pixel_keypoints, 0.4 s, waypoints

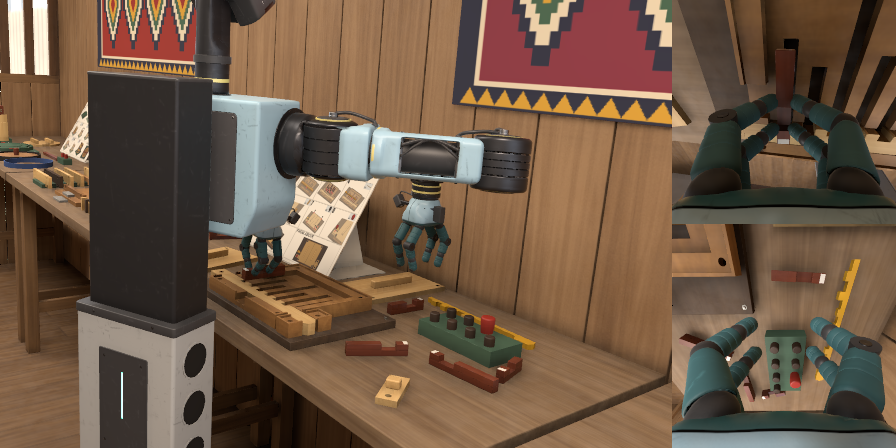R 175 76 1448, -6 97 22, 80 -8 59, 54, tips 19 -35 131, 19 35 131, -19 34 131, -19 -35 131. L -172 98 1556, -13 94 30, 59 32 -74, 9, tips 19 13 129, 19 -12 130, -19 -13 130, -19 12 130. Base. Camera 1313, 6 -97 -22

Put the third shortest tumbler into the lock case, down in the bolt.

R587469500570556501594550499t500500500i500500500m500500500r500500500 L427494502425572503421568498t500476487i500538471m500539469r500462472 B500500500
